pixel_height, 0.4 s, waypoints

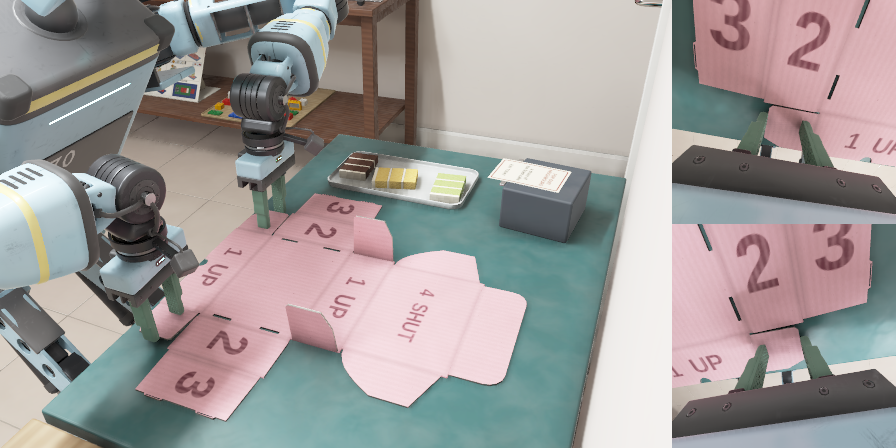R -265 563 665, 1 100 4, -42 4 -91, 46. L -140 569 937, -1 100 -3, -42 -3 -91, 45. Base. Camera 583, -3 54 84, 100 5 0

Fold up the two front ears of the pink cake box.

R159327015502499499499 L274213009498499500499 B500500500
